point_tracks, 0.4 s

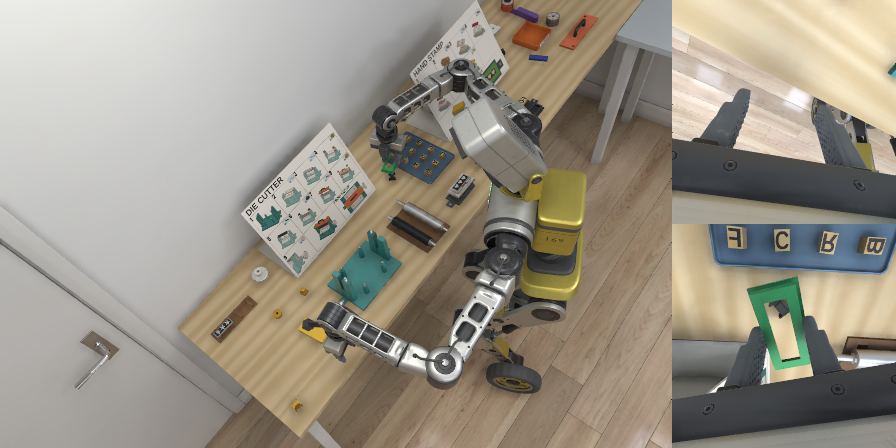R 186 -216 1874, 18 52 83, 90 26 -36, 37. L 32 340 1539, 19 53 83, 42 -81 42, 64. Base. Camera 1576, -18 -53 -83
0: (386.6, 135.8, 1.774)
1: (382.4, 157.2, 1.884)
2: (398.1, 160.9, 1.864)
10: (338.4, 329.4, 1.440)
11: (352.8, 332.0, 1.557)
12: (340.2, 359.3, 1.521)
base: (0.000, 0.000, 0.000)

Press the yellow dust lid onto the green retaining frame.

0: (400.2, 155.3, 1.720)
1: (396.9, 176.6, 1.828)
2: (409.9, 179.7, 1.812)
10: (316.9, 355.7, 1.425)
11: (329.7, 355.8, 1.544)
12: (322.1, 385.6, 1.503)
